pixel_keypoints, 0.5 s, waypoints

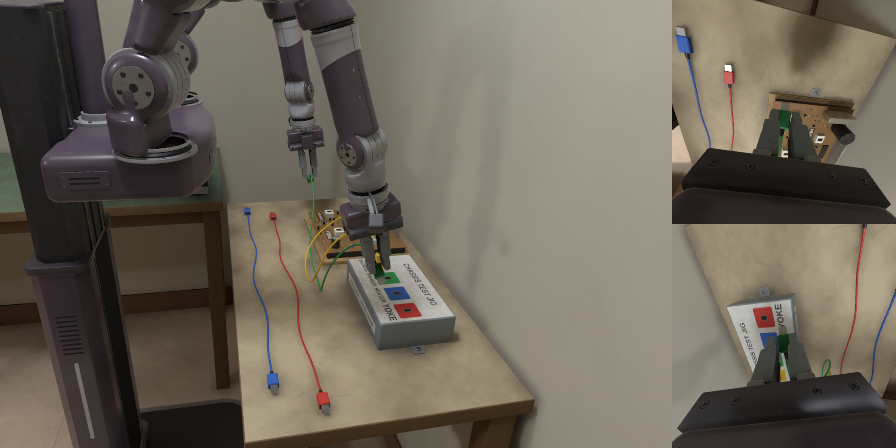R 75 70 903, 15 86 49, -95 26 -15, 17. L -74 -145 1408, 10 91 41, 97 -17 15, 17. Base. Camera 605, 4 -91 -42

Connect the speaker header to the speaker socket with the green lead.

R566469561559526593550527595 L486368524494431486487432487 B500500500
